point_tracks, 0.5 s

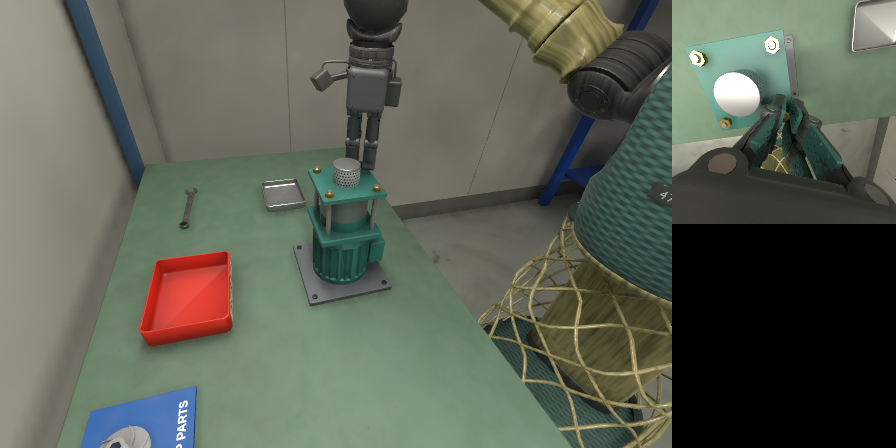R 43 -117 561, -4 79 62, 15 -61 78, 8. Camera 1234, 5 -79 -61
0: (367.2, 82.6, 0.487)
1: (359.1, 159.2, 0.550)
2: (360.5, 152.0, 0.572)

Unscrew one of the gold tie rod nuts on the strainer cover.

0: (366.5, 81.9, 0.487)
1: (364.4, 156.9, 0.556)
2: (354.9, 153.4, 0.565)
